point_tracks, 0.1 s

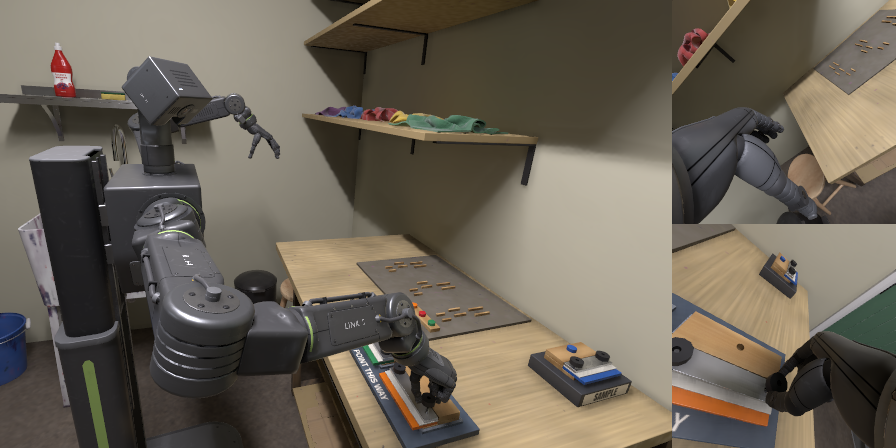R 168 312 644, -5 95 31, 100 4 6, 12, tips 13 21 105, 12 55 106, 6 38 55, -8 35 49, -18 34 44. L -263 -249 1310, -6 95 31, -92 7 -39, 81, tips 13 10 103, 18 -89 104, 3 -90 105, -11 -90 102, -24 -88 86. Base. Camera 559, 6 -95 -31
0: (438.2, 340.1, 0.606)
1: (419.7, 396.5, 0.643)
2: (437.5, 396.6, 0.645)
3: (0.013, 0.021, 0.105)
4: (0.012, 0.055, 0.106)
5: (0.006, 0.038, 0.055)
6: (-0.008, 0.035, 0.049)
7: (-0.018, 0.034, 0.044)
10: (263.0, 121.1, 1.273)
11: (249.2, 155.0, 1.291)
12: (276.6, 155.1, 1.330)
13: (0.013, 0.010, 0.103)
14: (0.018, -0.089, 0.104)
15: (0.003, -0.090, 0.105)
16: (-0.011, -0.090, 0.102)
17: (-0.024, -0.088, 0.086)
base: (0.000, 0.000, 0.000)

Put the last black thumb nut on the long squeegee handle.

0: (438.0, 342.2, 0.607)
1: (423.0, 398.4, 0.644)
2: (433.9, 398.5, 0.645)
3: (0.014, 0.028, 0.103)
4: (0.014, 0.048, 0.104)
5: (0.005, 0.038, 0.055)
6: (-0.009, 0.035, 0.049)
7: (-0.018, 0.034, 0.045)
10: (263.1, 121.1, 1.273)
11: (249.3, 155.0, 1.291)
12: (276.7, 155.1, 1.330)
